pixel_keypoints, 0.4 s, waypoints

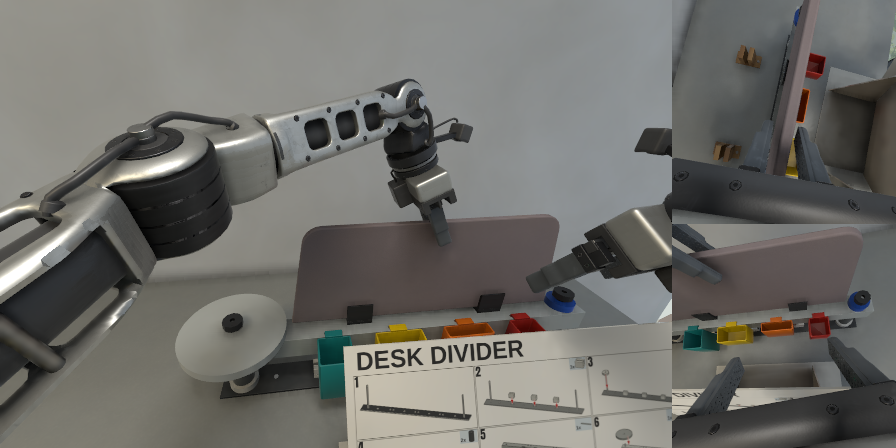R 286 60 341, -14 50 86, 97 -11 22, 99. L 167 13 469, 42 79 44, 12 44 -89, 26. Base. Head 6 26. Camera 1268, 0 -90 -44

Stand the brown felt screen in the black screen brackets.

R857499500 L579415500608523493593500507 B500500500 E500500
